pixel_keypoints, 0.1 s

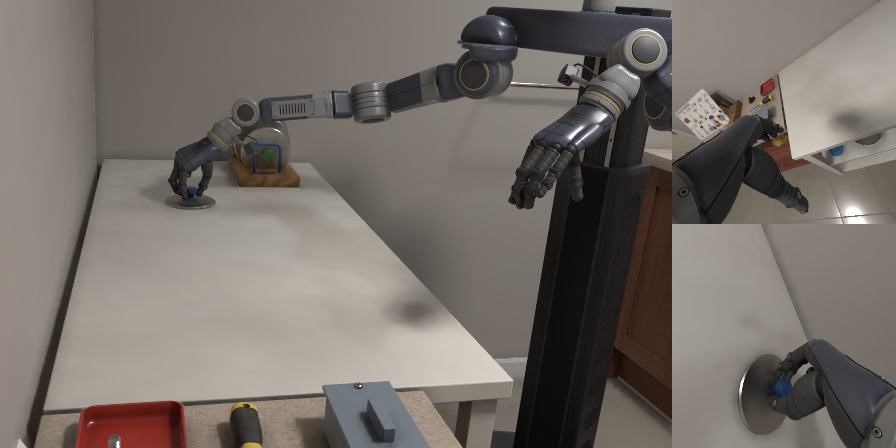R -351 -76 1737, -27 80 53, -81 11 -57, 25, tips 15 20 125, 24 59 127, 6 61 125, -10 40 67, -22 40 59. L 315 -43 1080, -7 96 29, 89 -7 45, 96, tips 15 12 123, 21 -106 124, 4 -106 125, -13 -107 122, -28 -104 102. Base. Camera 487, 7 -95 -29

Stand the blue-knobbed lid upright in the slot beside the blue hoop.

R361388501359452498347453504t500507499i499492499m500500500r499500500l500500500 L722336500 B500500500
